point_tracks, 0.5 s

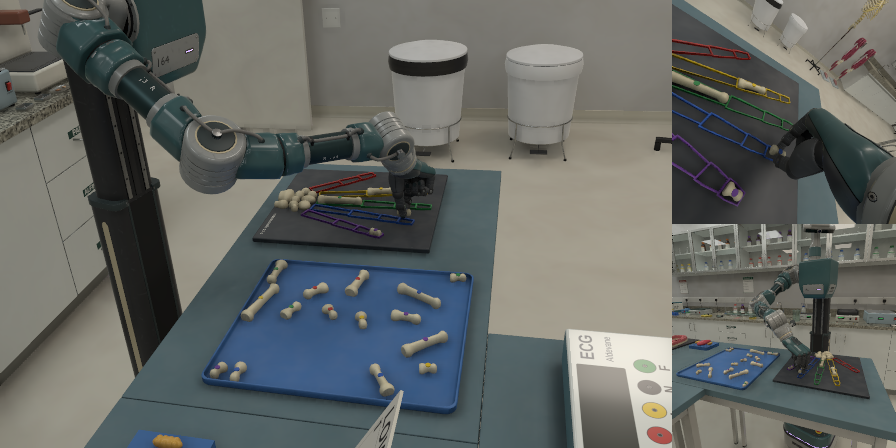R 141 -32 1408, 6 87 48, 47 -45 76, 0, tips 15 35 124, 17 55 126, 6 44 65, -10 41 58, -22 41 53. Base. Camera 687, -6 -88 -47
0: (404.1, 152.6, 1.350)
1: (402.7, 209.3, 1.401)
2: (406.6, 205.0, 1.416)
3: (0.015, 0.035, 0.124)
4: (0.017, 0.055, 0.126)
5: (0.006, 0.044, 0.065)
6: (-0.010, 0.041, 0.058)
7: (-0.022, 0.041, 0.053)
base: (0.000, 0.000, 0.000)

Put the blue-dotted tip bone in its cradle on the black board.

0: (405.7, 158.5, 1.357)
1: (404.2, 214.8, 1.407)
2: (408.1, 210.5, 1.422)
3: (0.016, 0.040, 0.122)
4: (0.017, 0.049, 0.123)
5: (0.006, 0.044, 0.064)
6: (-0.011, 0.041, 0.058)
7: (-0.021, 0.041, 0.053)
